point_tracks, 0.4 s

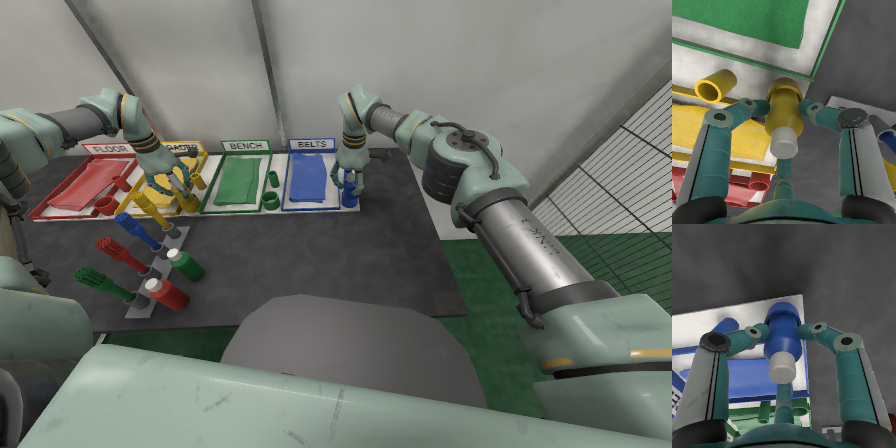R 46 -119 697, 0 61 79, -59 64 -49, 39, tips 0 -27 147, 22 13 146, -25 14 146. L -474 -103 683, 0 61 79, 74 54 -41, 39, tips 0 27 146, 23 -14 146, -25 -15 146. Base. Head 8 52. Camera 1382, 0 -61 -79
0: (352.2, 151.6, 0.601)
1: (354.9, 179.8, 0.711)
2: (344.3, 190.2, 0.682)
3: (0.000, -0.027, 0.147)
4: (0.022, 0.013, 0.146)
5: (-0.025, 0.014, 0.146)
10: (154.7, 155.8, 0.588)
11: (184.0, 193.8, 0.671)
12: (175.2, 184.6, 0.695)
13: (0.000, 0.027, 0.146)
14: (0.023, -0.014, 0.146)
15: (-0.025, -0.015, 0.146)
base: (0.000, 0.000, 0.000)
head: (0.141, 0.908)

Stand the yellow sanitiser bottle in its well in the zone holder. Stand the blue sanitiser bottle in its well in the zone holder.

0: (352.0, 152.0, 0.603)
1: (356.6, 178.3, 0.718)
2: (342.1, 192.5, 0.679)
3: (0.000, -0.040, 0.146)
4: (0.033, 0.020, 0.146)
5: (-0.032, 0.019, 0.146)
10: (154.9, 156.1, 0.589)
11: (185.8, 195.7, 0.668)
12: (173.9, 183.3, 0.701)
13: (0.000, 0.039, 0.146)
14: (0.033, -0.019, 0.146)
15: (-0.034, -0.019, 0.146)
